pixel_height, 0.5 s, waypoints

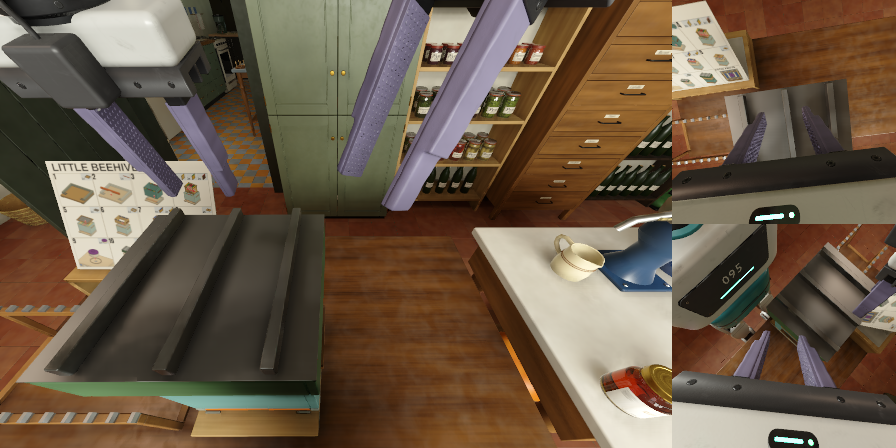R 32 98 157, -35 91 -24, -57 0 82, 46. L -171 158 237, 0 97 24, 100 0 1, 61. Base. Camera 648, 0 69 72, 100 0 0

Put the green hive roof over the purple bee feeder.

R374176550499499500500 L204115542501500500499 B500500500
